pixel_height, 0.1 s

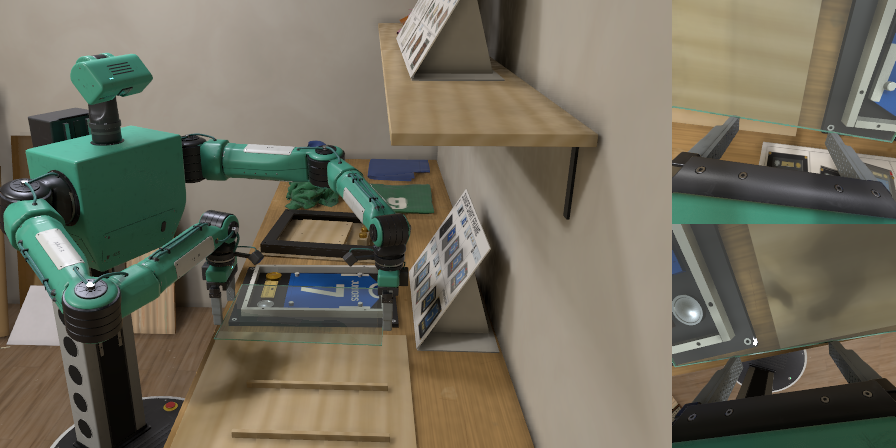R -273 752 1387, 0 100 0, -10 0 -100, 110. L 118 748 1350, 0 100 0, 10 0 100, 110. Base. Camera 831, 0 36 93, 100 1 0

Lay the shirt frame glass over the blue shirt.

R231297081500499498500 L384301084501499503500 B500500500
